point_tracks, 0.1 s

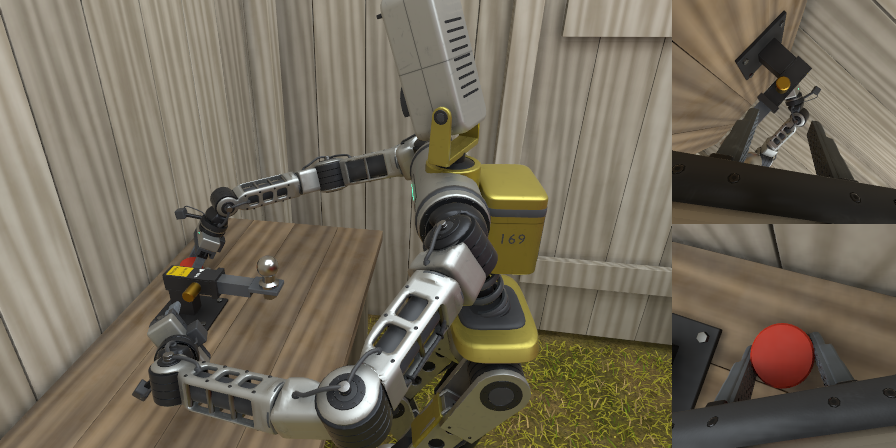R -379 119 1307, -48 83 27, -29 -44 85, 55. L -284 183 939, -20 -23 95, -51 -81 -31, 55. Base. Camera 729, -3 -88 -47
0: (209.3, 230.2, 1.274)
1: (191.2, 275.9, 1.275)
2: (189.9, 261.0, 1.339)
10: (177.7, 350.5, 0.825)
11: (172.1, 305.1, 0.928)
12: (195.8, 334.7, 0.951)
base: (0.000, 0.000, 0.000)

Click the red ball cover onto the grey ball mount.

0: (209.1, 228.2, 1.272)
1: (190.8, 272.8, 1.277)
2: (189.7, 260.1, 1.332)
